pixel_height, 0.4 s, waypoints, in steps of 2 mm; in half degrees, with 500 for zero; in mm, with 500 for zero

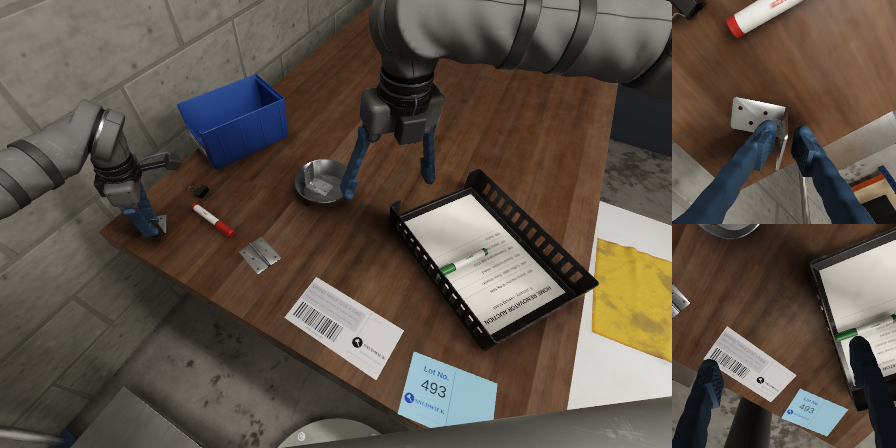R 85 413 391, 0 100 0, 97 0 25, 124. L -408 612 450, -8 100 -2, 28 0 -96, 17. Camera 1418, 0 80 59, 100 0 0

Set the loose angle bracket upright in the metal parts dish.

L147223405500500500483
